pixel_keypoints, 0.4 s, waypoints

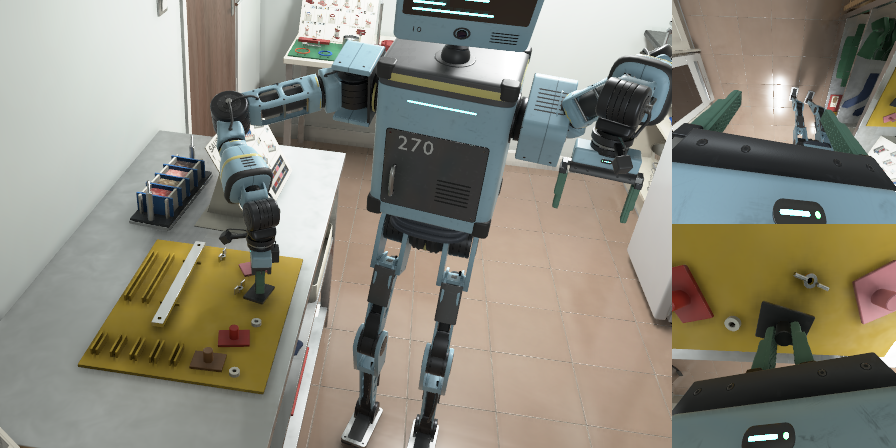R -190 152 1723, -8 84 54, -15 -54 83, 20. L 468 -30 1273, -7 84 54, -94 -23 24, 110. Base. Camera 1130, 7 -84 -54

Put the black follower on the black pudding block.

R400487512400550517401543507 L770387500 B500500500
